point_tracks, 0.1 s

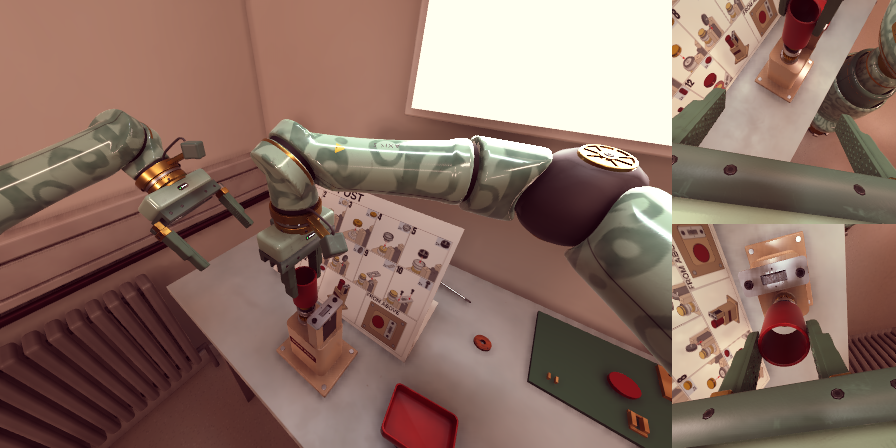R -55 93 420, -1 81 59, -63 45 -63, 44. L -195 28 440, 62 74 28, -32 56 -76, 110. Base. Camera 543, 0 -81 -59
0: (296.5, 220.4, 0.350)
1: (315.5, 267.6, 0.441)
2: (288.4, 290.3, 0.400)
10: (170.3, 185.9, 0.407)
11: (196.9, 264.0, 0.391)
12: (246.4, 218.9, 0.490)
base: (0.000, 0.000, 0.000)

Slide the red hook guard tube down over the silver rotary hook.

0: (296.9, 220.6, 0.350)
1: (314.9, 268.5, 0.440)
2: (289.7, 289.6, 0.402)
10: (170.2, 185.9, 0.407)
11: (196.8, 264.0, 0.391)
12: (246.3, 218.9, 0.490)
